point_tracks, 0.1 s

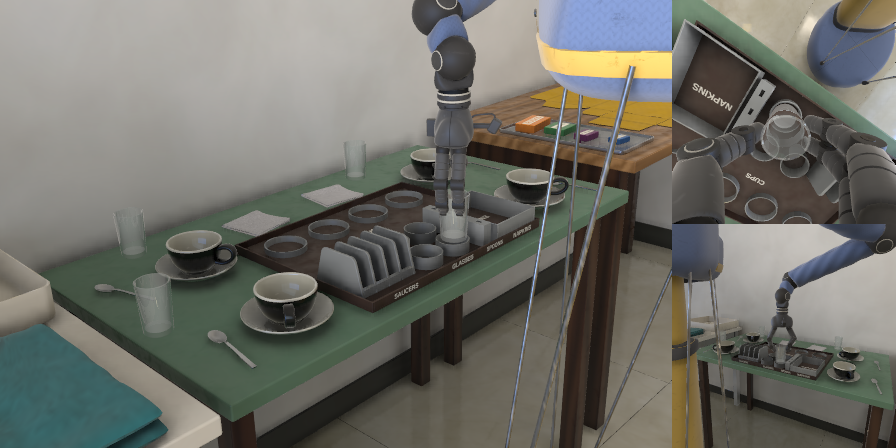R 224 -49 1469, 6 93 37, -27 37 -89, 48, tips 0 -36 176, 15 35 178, -15 35 178. Base. Camera 618, -5 -93 -37
0: (452.9, 135.7, 1.425)
1: (455.4, 191.1, 1.499)
2: (450.4, 203.3, 1.439)
3: (0.000, -0.036, 0.176)
4: (0.015, 0.035, 0.178)
5: (-0.015, 0.035, 0.178)
base: (0.000, 0.000, 0.000)

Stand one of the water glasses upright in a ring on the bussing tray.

0: (451.1, 136.5, 1.426)
1: (453.1, 193.1, 1.494)
2: (449.2, 202.6, 1.446)
3: (0.000, -0.027, 0.174)
4: (0.015, 0.027, 0.177)
5: (-0.015, 0.028, 0.177)
